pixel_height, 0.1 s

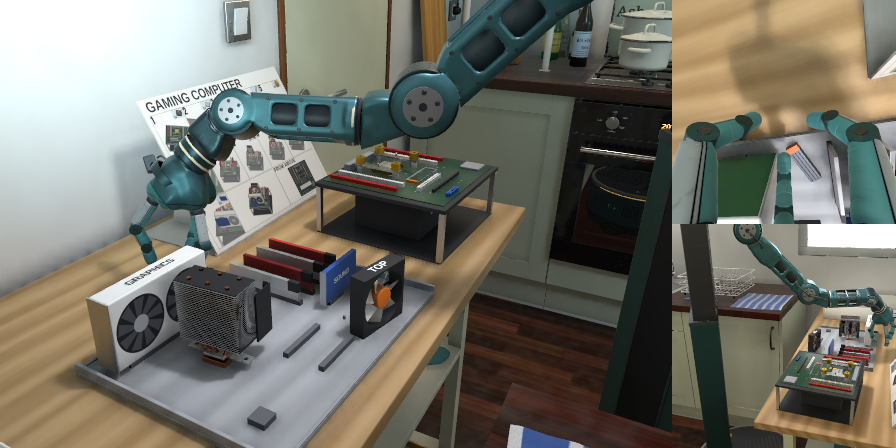R -246 419 818, -17 99 0, 95 16 27, 60, tips 0 -39 153, 33 19 152, -33 19 153. Base. Camera 488, 0 41 91, 100 0 0

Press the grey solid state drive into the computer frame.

R177258063500500500501t500500500i500500500m499500500 B500500500
